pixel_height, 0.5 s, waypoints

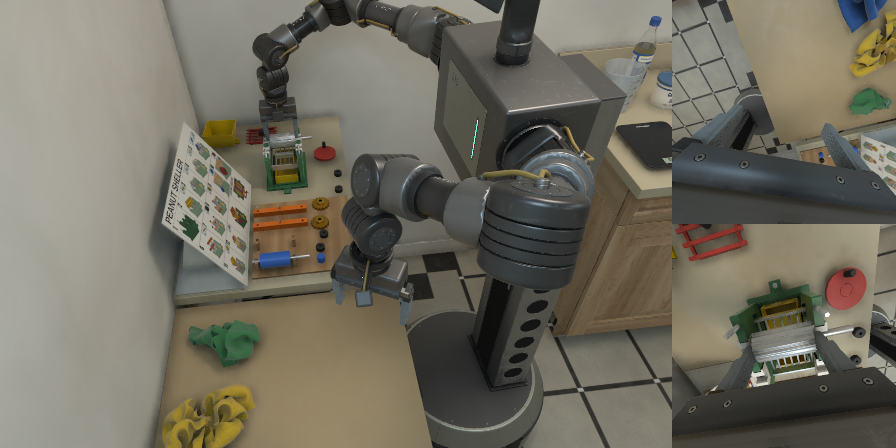R -225 936 1366, 0 100 0, 100 0 9, 80. L 22 745 545, 0 100 0, -92 0 40, 110. Base. Camera 1059, -4 70 71, 100 6 0

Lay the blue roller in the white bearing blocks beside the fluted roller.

R281132129500500500510 L371306313 B500500500
